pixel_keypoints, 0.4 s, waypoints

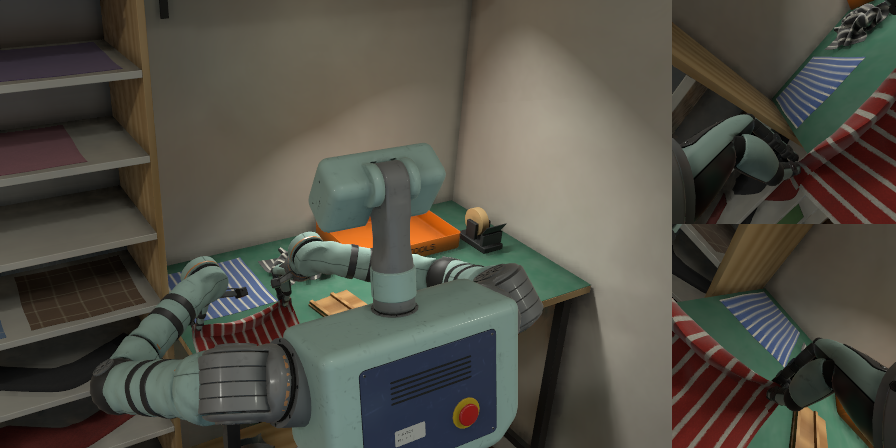R -123 169 1720, -6 86 51, -48 -47 74, 0, tips 13 25 104, 16 36 103, 3 36 103. L -298 211 1631, -6 86 51, 47 47 -74, 0, tips 13 -27 104, 18 -37 104, 4 -37 104. Base. Camera 1013, 2 -90 -44

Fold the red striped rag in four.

R447544501447614501443606501t501514496i500493497m501499499 L359576501363650499358640502t501485496i498508496m500502499 B500500500
